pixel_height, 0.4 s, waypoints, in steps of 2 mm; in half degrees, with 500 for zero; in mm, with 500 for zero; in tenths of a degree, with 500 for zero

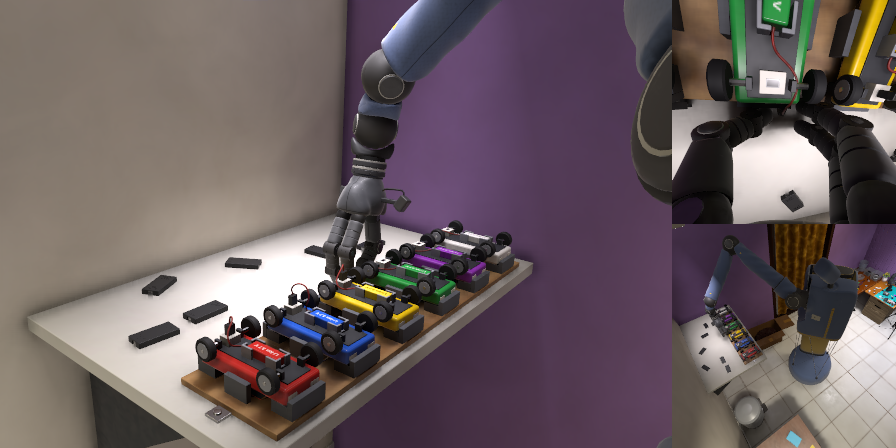R 42 402 954, -12 98 -19, -56 -22 -80, 28, tips 0 -26 176, 15 24 178, -15 25 178. Base. Camera 1231, 1 31 95, 100 -3 0

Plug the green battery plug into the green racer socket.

R353273415503525494486t500507500i500490500m500492500 B500500500
